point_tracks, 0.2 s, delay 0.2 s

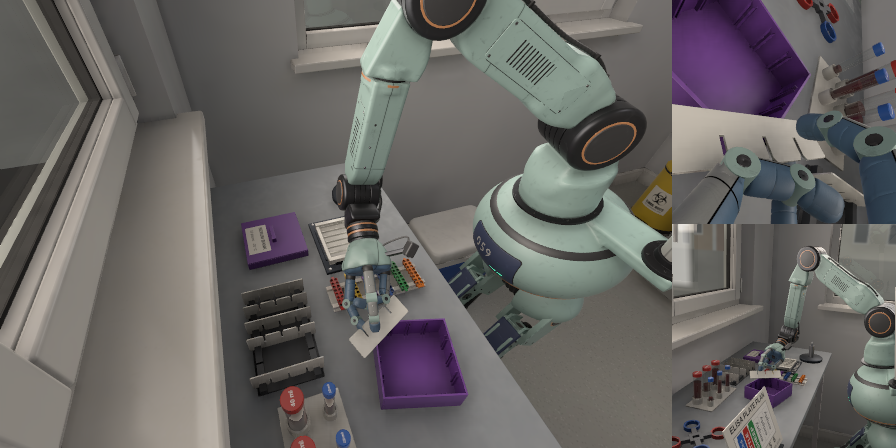R 67 174 578, 10 94 -32, -91 -5 -42, 28, tips 0 28 102, 16 9 146, -17 9 147. Base. Camera 595, -1 -72 -69
0: (364.8, 255.7, 0.616)
1: (385.0, 321.6, 0.588)
2: (361.4, 323.8, 0.568)
3: (0.000, 0.028, 0.102)
4: (0.016, 0.009, 0.146)
5: (-0.017, 0.009, 0.147)
base: (0.000, 0.000, 0.000)

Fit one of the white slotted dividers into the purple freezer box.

0: (364.7, 255.4, 0.615)
1: (384.6, 321.3, 0.587)
2: (361.9, 323.4, 0.567)
3: (0.000, 0.028, 0.103)
4: (0.012, 0.007, 0.147)
5: (-0.013, 0.007, 0.147)
